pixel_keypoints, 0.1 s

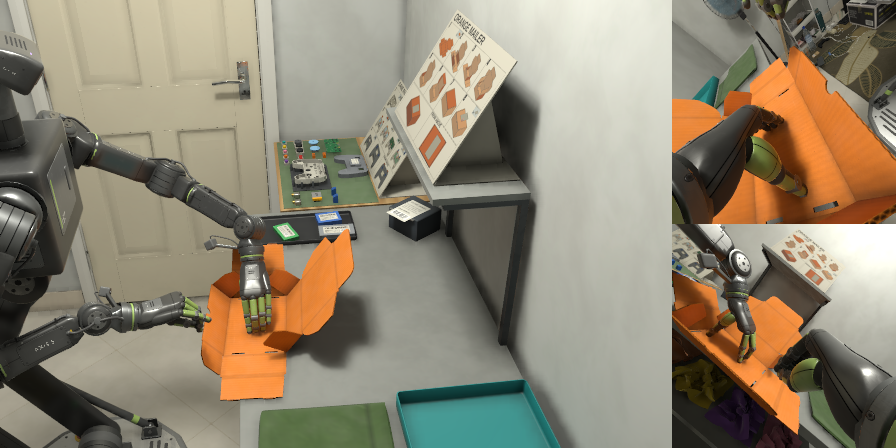R -320 224 1512, 57 55 61, 72 -69 -4, 0, tips 13 46 122, 21 50 125, 3 49 125, -13 51 122, -27 86 110. L -215 232 1703, 3 87 50, -12 -49 86, 96, tips 15 14 122, 21 -103 125, 4 -102 123, -12 -105 122, -28 -103 103. Base. Camera 1850, -1 -86 -52

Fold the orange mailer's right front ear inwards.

R305623498343665496349656496t506527485i498482491m502492496r500500500l499499500 L411584506414620507414663508t500496502i500499500m499498503r500500500l500500500 B500500500
